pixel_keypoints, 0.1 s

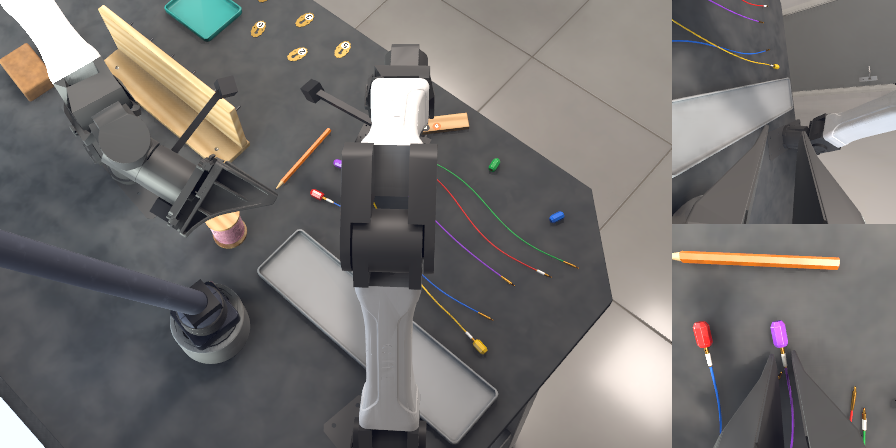R 26 -87 1229, -12 37 92, 41 -83 38, 14. L -85 -36 1047, 85 52 11, 4 13 -99, 26. Camera 1073, -9 -45 -89

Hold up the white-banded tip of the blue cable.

R527340481510417482520385483 L348378500
